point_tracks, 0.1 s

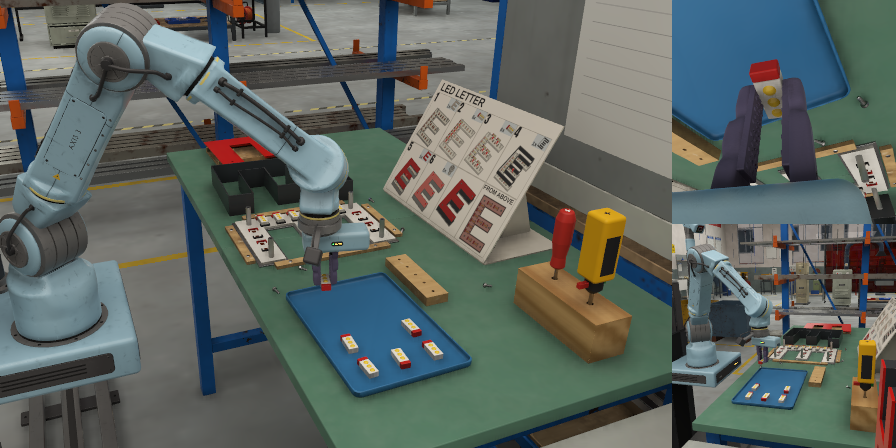R -25 87 1090, 0 91 42, -99 6 -12, 15. Base. Camera 622, 1 -91 -42
0: (318.5, 208.9, 1.040)
1: (330.0, 275.0, 1.092)
2: (309.2, 276.4, 1.088)
base: (0.000, 0.000, 0.000)

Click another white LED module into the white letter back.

0: (308.7, 195.8, 1.074)
1: (315.7, 261.8, 1.122)
2: (304.3, 260.5, 1.126)
